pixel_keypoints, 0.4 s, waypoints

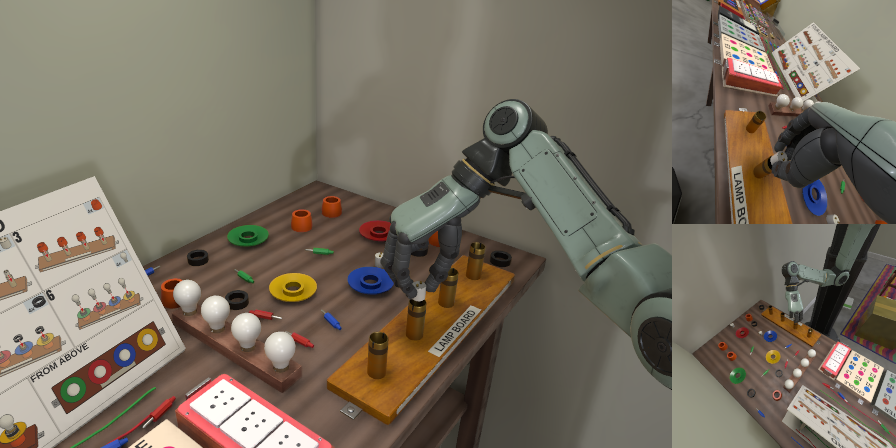R 129 90 830, -1 88 48, -98 8 -16, 13, tips 20 40 149, 31 74 150, 8 72 150, -14 52 67. Base. Camera 1447, 1 -88 -48

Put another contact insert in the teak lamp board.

R591491506590592504577594507t501510498i499497499m500494498r500500500 B500500500
